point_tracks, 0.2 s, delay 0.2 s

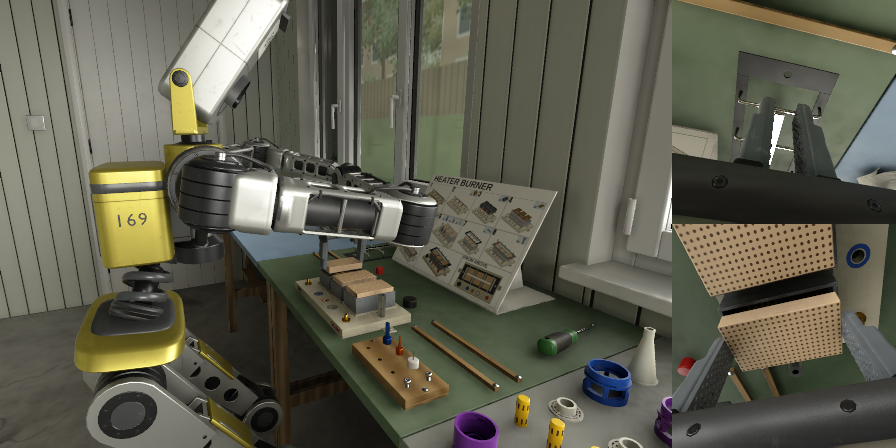R 15 91 968, -6 93 37, -91 11 -41, 89. L 60 46 1236, 15 95 29, -42 -20 89, 17. Base. Camera 398, -1 -97 -23
0: (344.3, 214.5, 0.923)
1: (360.4, 256.4, 0.990)
2: (321.0, 262.8, 0.946)
10: (348.7, 201.2, 1.202)
11: (351.2, 236.2, 1.252)
12: (356.5, 238.9, 1.220)
base: (0.000, 0.000, 0.000)

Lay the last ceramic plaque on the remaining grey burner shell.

0: (341.8, 215.2, 0.928)
1: (359.6, 257.1, 0.990)
2: (322.3, 264.7, 0.948)
10: (348.7, 201.2, 1.202)
11: (351.2, 236.2, 1.252)
12: (356.5, 238.9, 1.219)
